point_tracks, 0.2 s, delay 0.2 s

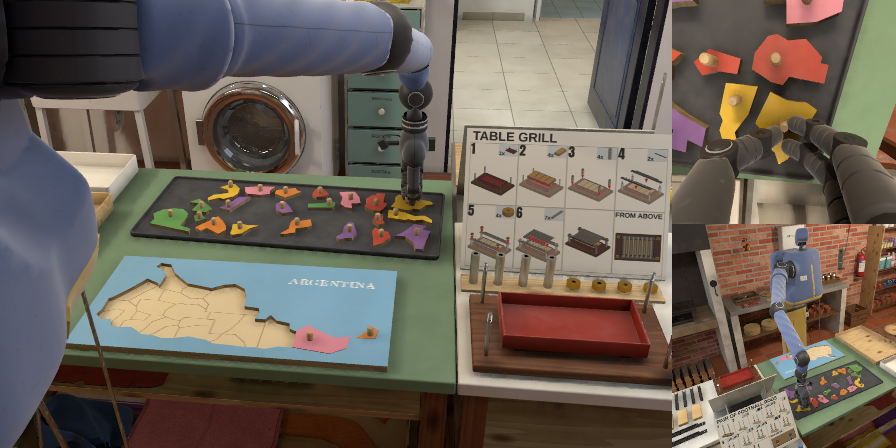R 186 -72 1770, 2 84 54, 6 -54 84, 1, tips 0 -13 177, 15 13 179, -15 8 176. Base. Camera 1670, -2 -86 -50
0: (412.6, 149.5, 1.706)
1: (411.1, 195.7, 1.762)
2: (410.9, 191.5, 1.779)
3: (0.000, -0.013, 0.177)
4: (0.015, 0.013, 0.179)
5: (-0.015, 0.008, 0.176)
base: (0.000, 0.000, 0.000)

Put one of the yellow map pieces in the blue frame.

0: (412.4, 141.3, 1.693)
1: (410.9, 188.0, 1.749)
2: (410.7, 183.9, 1.766)
3: (0.000, -0.008, 0.175)
4: (0.015, 0.007, 0.178)
